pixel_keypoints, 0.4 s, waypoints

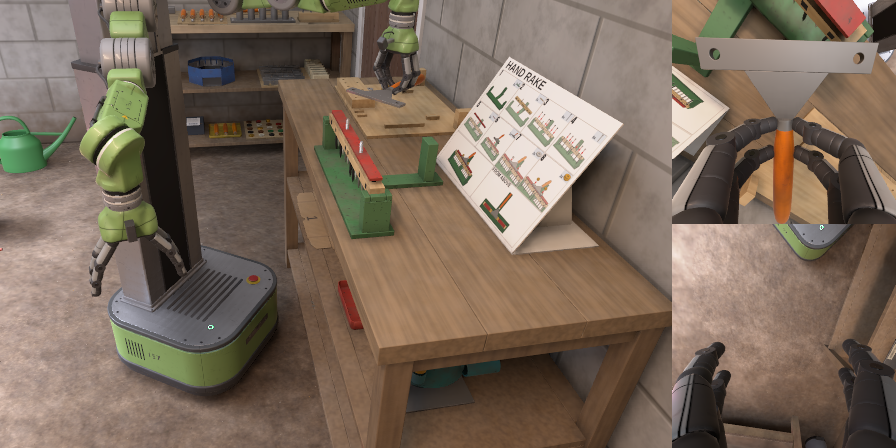R -358 90 975, -4 84 54, 90 -20 38, 126, tips 18 -74 147, 18 74 147, -18 74 147, -18 -74 147. L 149 -347 1361, -4 84 54, -78 -37 50, 12, tips 18 14 144, 18 -13 145, -18 -17 145, -18 17 145. Base. Camera 1399, 4 -84 -54

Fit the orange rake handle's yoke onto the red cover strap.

R292489500260587500344559500i500500500m500500500 L561242404554319409558323408t500472484i500541472m500544469r500455469 B500500500
